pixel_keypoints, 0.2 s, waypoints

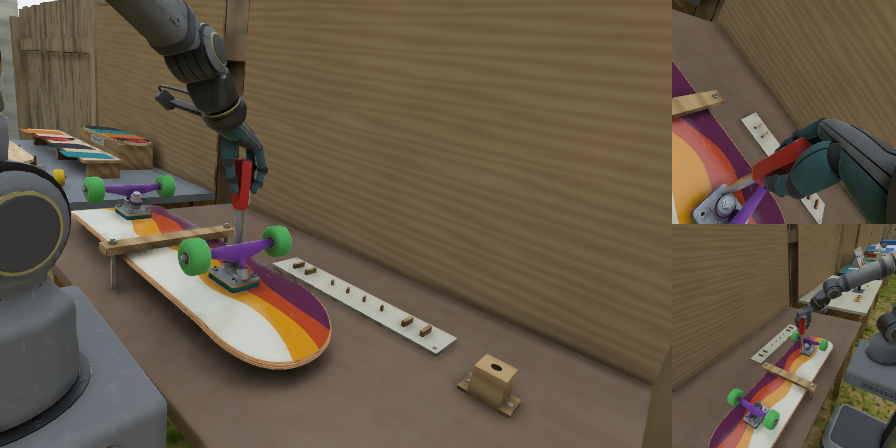R -159 -65 659, -13 95 30, 54 -19 82, 23, tips 11 25 105, 18 62 107, 2 59 108. Base. Camera 377, 14 -95 -28

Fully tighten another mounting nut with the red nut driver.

R410331504396444499414438509t500499500i500503500m500503500 B500500500
